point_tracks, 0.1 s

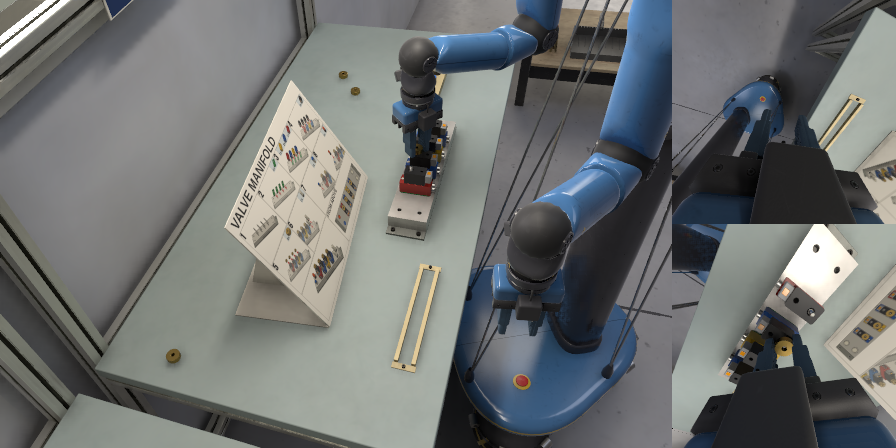R 177 -168 1281, 9 67 73, -87 41 -27, 25. L 288 159 929, 9 67 73, -99 -4 15, 36. Base. Camera 953, -9 -68 -73
0: (416.6, 100.7, 1.193)
1: (424.4, 142.2, 1.288)
2: (407.3, 149.9, 1.275)
10: (527.9, 277.1, 0.841)
11: (498.3, 321.9, 0.933)
12: (534.8, 324.1, 0.924)
base: (0.000, 0.000, 0.000)

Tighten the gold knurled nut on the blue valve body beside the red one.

0: (416.5, 100.7, 1.194)
1: (420.4, 145.8, 1.281)
2: (411.3, 146.4, 1.282)
10: (527.8, 277.1, 0.841)
11: (498.2, 321.9, 0.933)
12: (534.7, 324.1, 0.924)
